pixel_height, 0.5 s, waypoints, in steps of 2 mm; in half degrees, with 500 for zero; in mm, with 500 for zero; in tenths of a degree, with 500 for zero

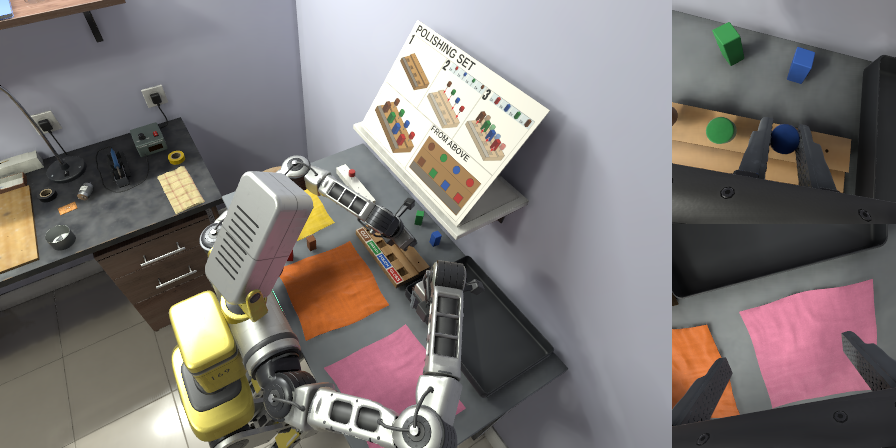R 217 913 432, 0 100 0, 48 0 -88, 110. L 222 1025 764, 52 81 28, 48 0 -88, 24. Base. Camera 1881, 0 78 63, 100 1 0

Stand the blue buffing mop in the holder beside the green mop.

R429323484 L408242420500500500497 B500500500
